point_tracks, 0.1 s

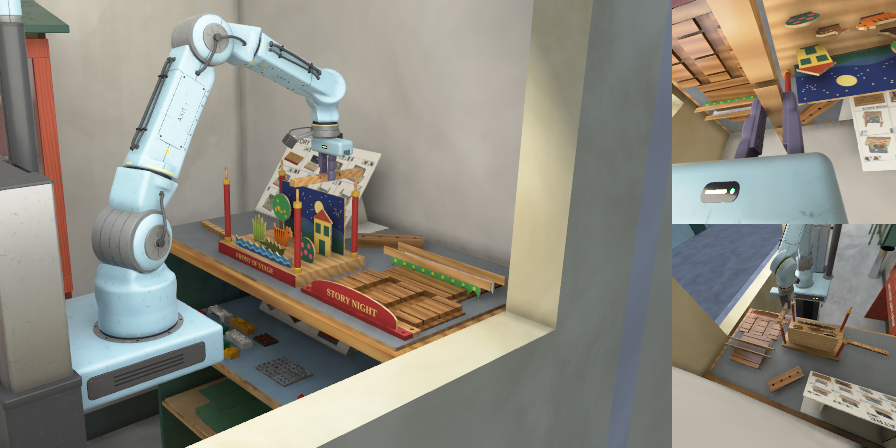R -27 -119 1617, -1 96 28, -66 -22 72, 19. Camera 603, 1 -96 -28
0: (324.0, 121.8, 1.583)
1: (329.1, 174.0, 1.602)
2: (318.5, 171.3, 1.631)

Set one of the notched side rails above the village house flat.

0: (324.4, 125.7, 1.586)
1: (326.5, 177.1, 1.612)
2: (321.1, 175.6, 1.627)
